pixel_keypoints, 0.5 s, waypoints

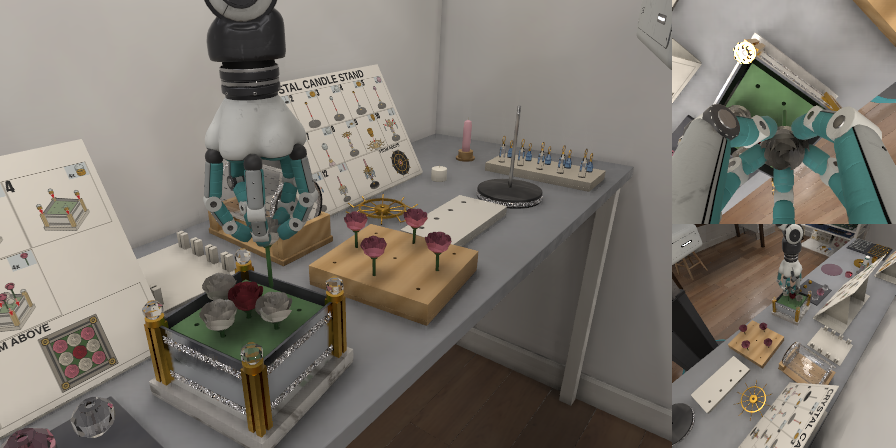R -82 2 583, 3 91 41, 63 30 -72, 30, tips 0 -23 146, 22 -7 145, 14 19 145, -14 18 145, -22 -7 146. Base. Camera 431, -3 -91 -41

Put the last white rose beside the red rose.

R419368516420512505436526523t500522487i470509480m483474481r518476482l531508479 B500500500
